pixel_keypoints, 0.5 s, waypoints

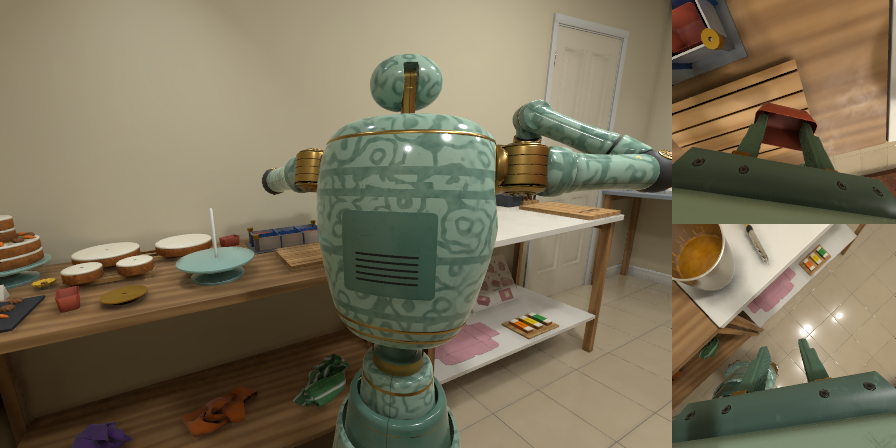R 563 -123 967, 15 80 58, 99 -9 -13, 40. L 60 -33 1213, 3 98 22, 99 -1 -12, 45. Base. Camera 1222, -3 -97 -22

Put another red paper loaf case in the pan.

R687385500669441500690438500 L479439529490483537471485520 B500500500
